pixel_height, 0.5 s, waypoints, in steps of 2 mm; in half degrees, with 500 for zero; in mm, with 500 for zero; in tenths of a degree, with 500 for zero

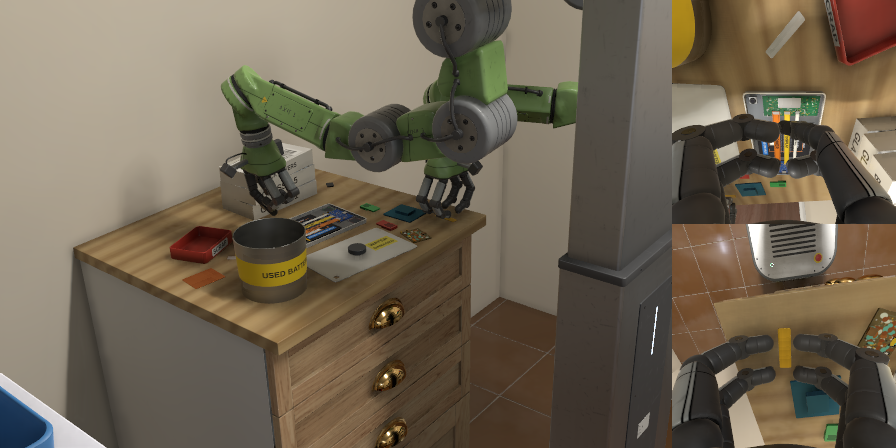R 191 723 1611, 0 100 0, -75 -1 -67, 18, tips 18 -17 131, 18 17 131, -18 17 131, -18 -17 131. L -163 657 1528, 10 99 9, -64 0 77, 0, tips 0 0 147, 18 -11 108, -18 -11 108, -18 11 108. Base. Camera 1628, -2 41 91, 100 6 0

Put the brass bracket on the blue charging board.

R445220445501500499499t500500500i500500500m500500500r500500500 L272208486t500500500i500499501m500500500r500500500 B500500500
